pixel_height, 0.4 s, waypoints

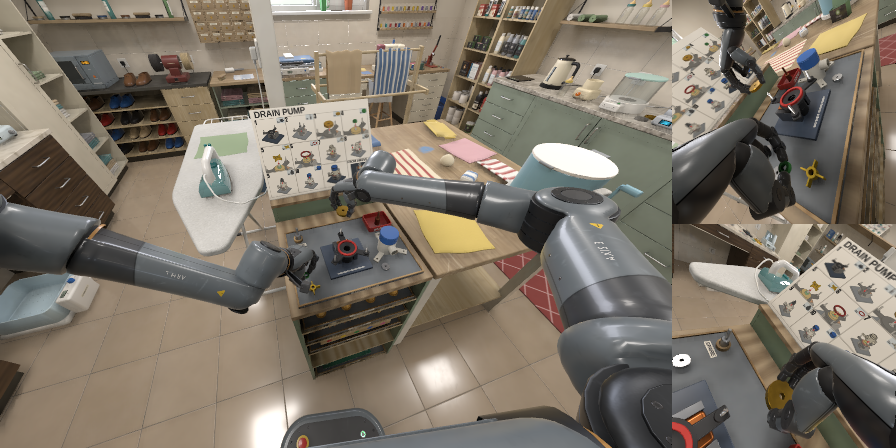R 23 499 558, 0 100 0, -69 0 73, 37, tips 17 20 123, 26 73 125, 6 73 124, -13 42 57. L -87 552 338, 0 100 0, -38 -1 -92, 4, tips 17 -32 108, 25 -60 108, 6 -46 63, -14 -43 56. Base. Head -6 46. Camera 619, 0 71 70, 100 0 0

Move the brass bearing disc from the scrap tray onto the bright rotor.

R293214134500463500486t501515497i499493499m500492498r500499501 L304275066500500500496t501495499i500505497m500500500r500500500 E499500
